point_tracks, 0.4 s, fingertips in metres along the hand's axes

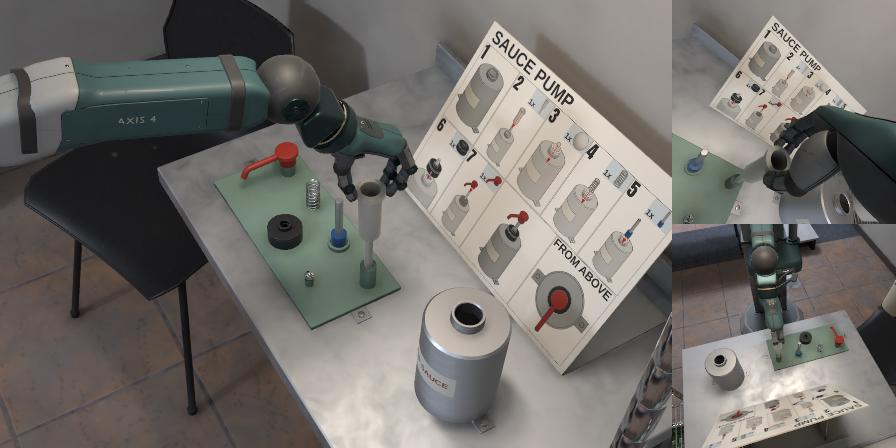R 45 -47 1210, -1 67 74, 94 -24 23, 33, tips 15 22 124, 24 69 125, 7 71 125. Camera 1075, 0 -67 -74
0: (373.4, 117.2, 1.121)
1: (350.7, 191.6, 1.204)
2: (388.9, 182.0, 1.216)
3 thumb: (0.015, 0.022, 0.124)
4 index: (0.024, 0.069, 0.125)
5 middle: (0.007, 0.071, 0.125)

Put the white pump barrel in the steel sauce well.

0: (374.5, 90.1, 1.089)
1: (356.6, 167.0, 1.174)
2: (384.8, 160.1, 1.183)
3 thumb: (0.016, 0.037, 0.120)
4 index: (0.023, 0.061, 0.123)
5 middle: (0.006, 0.062, 0.122)
